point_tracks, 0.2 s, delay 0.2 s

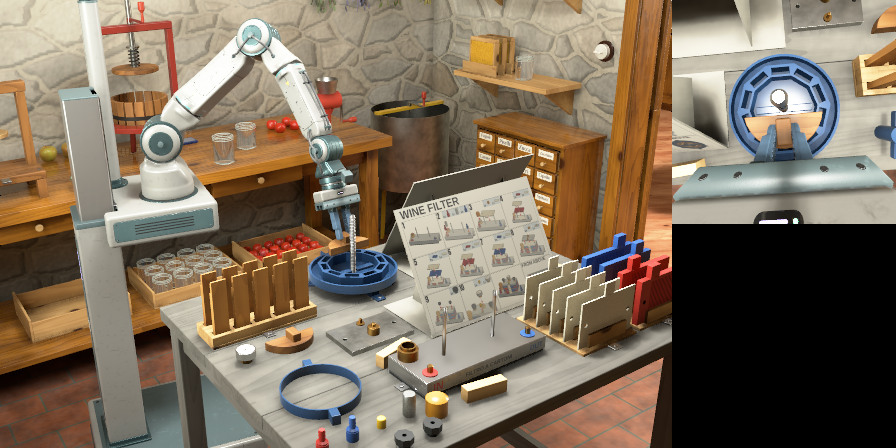R 22 26 2010, 21 98 6, -84 21 -50, 20. Base. Camera 882, -2 -93 -37
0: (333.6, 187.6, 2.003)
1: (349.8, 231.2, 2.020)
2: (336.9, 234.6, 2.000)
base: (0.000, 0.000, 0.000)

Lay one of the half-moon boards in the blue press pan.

0: (333.7, 193.4, 2.010)
1: (346.7, 237.6, 2.022)
2: (340.3, 239.3, 2.012)
